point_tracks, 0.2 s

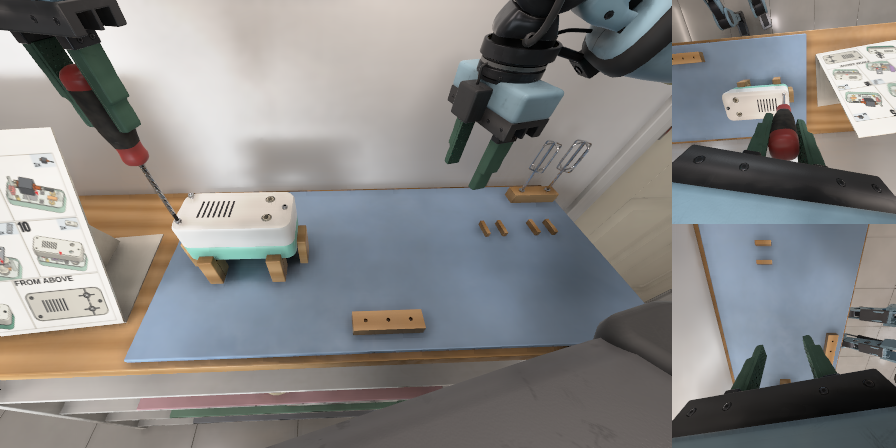R 185 -81 369, 0 67 74, 26 71 -65, 52. L -233 -112 265, -1 67 74, -96 -21 18, 31. Base. Head -15 48. Camera 428, 0 -67 -74
0: (506.0, 73.3, 0.280)
1: (451.2, 152.4, 0.393)
2: (480.9, 181.5, 0.346)
10: (-7.4, -60.7, 0.176)
11: (86.9, 110.4, 0.269)
12: (127.3, 116.9, 0.260)
base: (0.000, 0.000, 0.000)
head: (-0.260, 0.838)

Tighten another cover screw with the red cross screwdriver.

0: (506.4, 73.0, 0.280)
1: (451.2, 152.2, 0.392)
2: (480.9, 181.3, 0.346)
10: (-19.2, -78.8, 0.170)
11: (83.0, 105.2, 0.259)
12: (120.2, 106.2, 0.258)
